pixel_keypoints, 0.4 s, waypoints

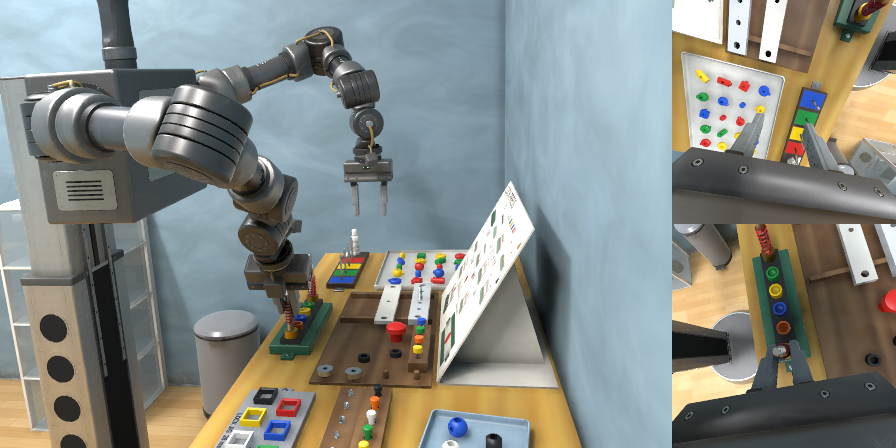R -89 154 1185, 13 72 68, 98 -1 -18, 17. L 82 -32 1513, 6 97 23, -98 1 18, 54. Base. Camera 502, -6 -97 -23

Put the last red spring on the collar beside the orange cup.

R441565503448630501459630504 L531404500 B500500500
